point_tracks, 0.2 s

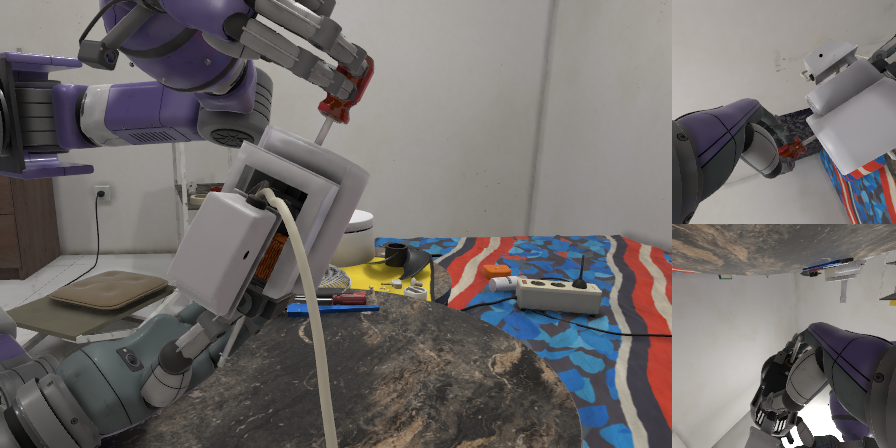R -62 54 364, 73 -67 -13, 22 5 97, 76, tips 21 4 124, 22 95 126, 5 95 125, -13 94 122. L 0 -107 351, 84 40 37, -29 -23 93, 19, tips 14 -30 124, 24 -64 125, 6 -64 125, -10 -43 55. Camera 375, 2 -97 -23
0: (143.5, 394.2, 0.380)
1: (224.0, 301.5, 0.318)
2: (273.8, 288.8, 0.411)
3: (0.021, 0.004, 0.124)
4: (0.022, 0.095, 0.126)
5: (0.005, 0.095, 0.125)
6: (-0.013, 0.094, 0.122)
10: (176.1, -22.4, 0.307)
11: (328.1, 76.0, 0.369)
12: (344.1, 73.3, 0.333)
13: (0.014, -0.030, 0.124)
14: (0.024, -0.064, 0.125)
15: (0.006, -0.064, 0.125)
16: (-0.010, -0.043, 0.055)

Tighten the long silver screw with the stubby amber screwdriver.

0: (143.9, 391.2, 0.379)
1: (229.0, 296.3, 0.324)
2: (271.0, 286.2, 0.403)
3: (0.018, 0.063, 0.106)
4: (0.021, 0.057, 0.122)
5: (0.006, 0.074, 0.123)
6: (-0.012, 0.084, 0.122)
10: (177.4, -10.7, 0.331)
11: (331.1, 78.2, 0.364)
12: (334.8, 73.8, 0.340)
13: (0.017, -0.045, 0.119)
14: (0.022, -0.055, 0.123)
15: (0.006, -0.058, 0.122)
